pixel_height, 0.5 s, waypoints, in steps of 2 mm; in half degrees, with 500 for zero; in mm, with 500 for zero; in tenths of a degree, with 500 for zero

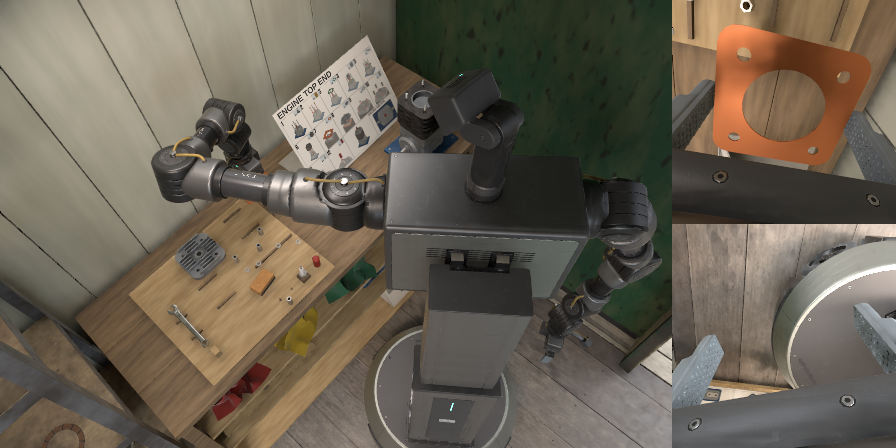R 517 1795 610, 0 100 0, -36 0 -93, 110. L -368 1311 952, 0 100 1, -72 -1 69, 107. Base. Camera 2332, -8 85 52, 100 9 0

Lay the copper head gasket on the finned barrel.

R548342269 L296135557499501500497 B500500500
